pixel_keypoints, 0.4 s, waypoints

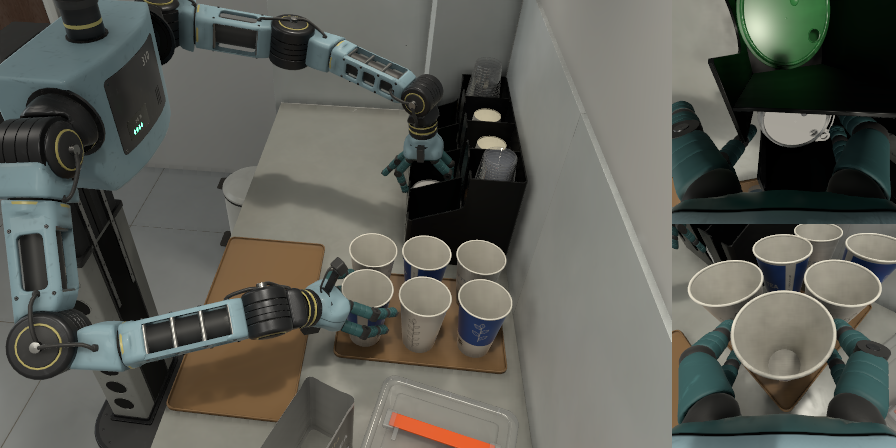R 50 134 975, 69 2 73, 61 53 -59, 95, tips 19 -56 131, 19 56 132, -19 56 131, -19 -56 131. L 200 -92 1261, 12 75 65, 96 8 -27, 112, tips 19 55 131, 19 -92 115, -19 -40 131, -19 63 131. Base. Camera 855, 0 -74 -67

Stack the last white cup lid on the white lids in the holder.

R479622500506583502550645498t500500500i500500500m500500500r500500500 L576373500607443501549438500t500500500m500501500r500500500 B500500500
